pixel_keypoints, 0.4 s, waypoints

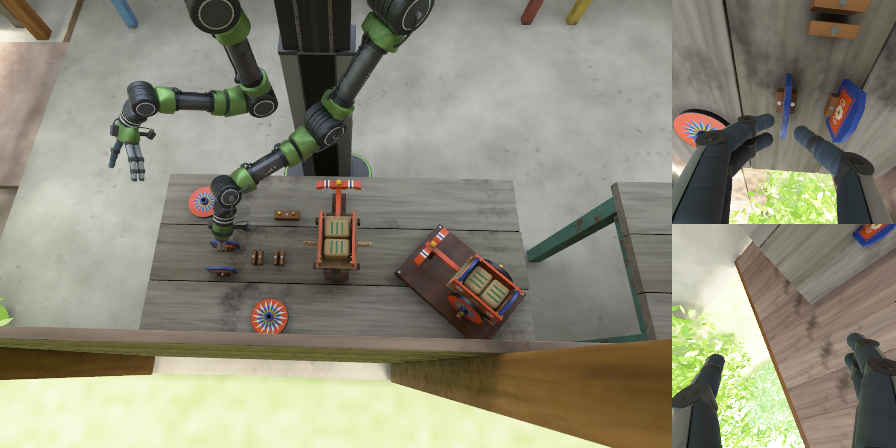R -649 -167 1185, -22 93 28, 81 34 -48, 126, tips 0 -75 146, 12 74 147, -12 74 147. L -372 46 1273, -26 33 91, -3 94 -34, 21, tips 0 19 146, 12 -19 147, -12 -19 147. Base. Camera 1302, -2 -35 -94

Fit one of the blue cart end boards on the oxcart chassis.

R292359500277408500302427500t500500500i500500500m500500500 L387508526386531525388518523t500500500i500501499m500501499 B500500500
